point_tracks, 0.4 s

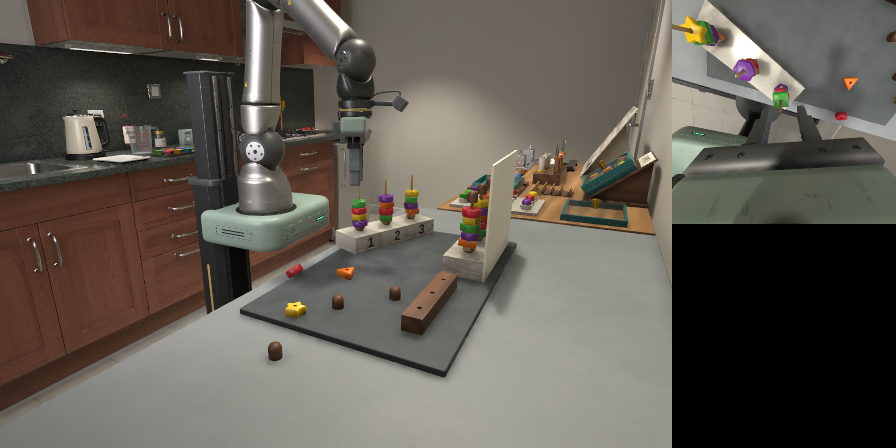R 42 -95 865, 2 96 28, -16 28 -95, 37. Base. Camera 314, -2 -96 -28
0: (355.1, 115.9, 0.832)
1: (356.8, 174.1, 0.893)
2: (353.7, 178.9, 0.838)
base: (0.000, 0.000, 0.000)

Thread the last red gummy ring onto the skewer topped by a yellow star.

0: (335.8, 112.9, 0.809)
1: (341.5, 173.1, 0.867)
2: (337.1, 177.6, 0.813)
